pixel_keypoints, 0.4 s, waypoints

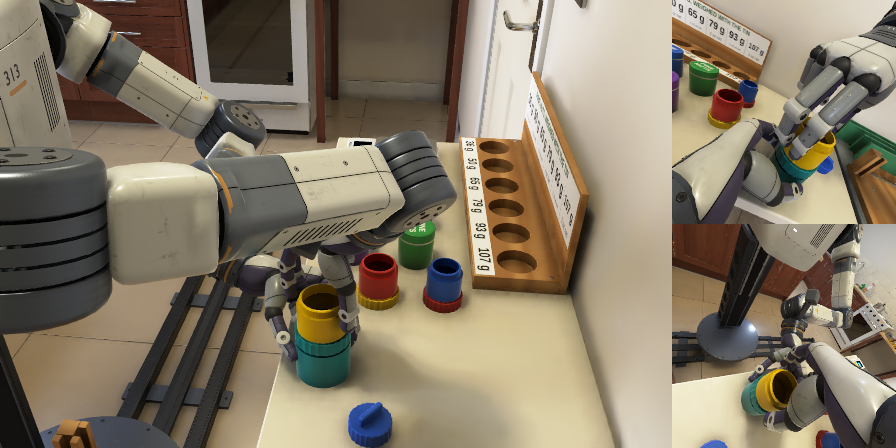R -18 90 743, 0 84 54, -67 -40 62, 73, tips 15 3 125, 24 90 125, 7 91 126, -10 40 62, -22 39 56. L -19 143 788, 35 82 -44, -92 21 -33, 58, tips 16 -11 125, 24 -84 126, 6 -84 125, -11 -43 56, -22 -42 51. Base. Camera 582, 0 -84 -54

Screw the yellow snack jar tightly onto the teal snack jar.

R481483499520611544444620454t500501500i500500500m500499500r500500503l500500503 L452550500459686503507664497t501467493i498517498m500515497r500501500l500500500 B500500500
